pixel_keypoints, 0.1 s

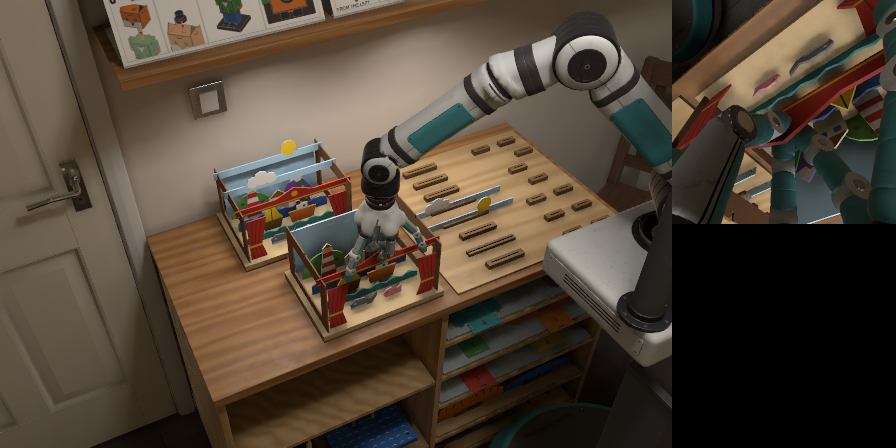R 95 63 1491, 4 73 69, -44 -60 66, 1, tips 0 -7 146, 89 -29 145, 6 7 147, -6 7 148, -89 -29 145. Base. Camera 1213, -3 -75 -66

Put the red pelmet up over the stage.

R543482500546549499539537502t500499500i500500500m501500500r500501500l500500500 B500500500
